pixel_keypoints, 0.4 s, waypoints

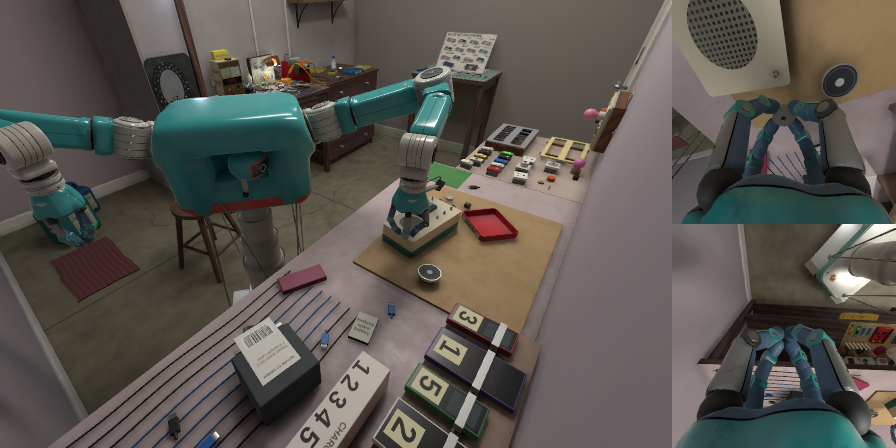R -551 32 677, 3 80 60, 99 -12 11, 5, tips 0 -9 124, 9 0 124, 0 9 123, -9 0 123. L 176 18 780, 3 80 60, 96 14 -23, 18, tips 0 15 122, 16 0 122, 0 -16 122, -16 0 122. Base. Camera 598, -2 -80 -60

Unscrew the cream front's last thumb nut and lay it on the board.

R215450500243522501251520500t500500500i500500500m500500499r500500500 L568462496566527491560520501t500488493i484502491m500516492r515502492 B500500500
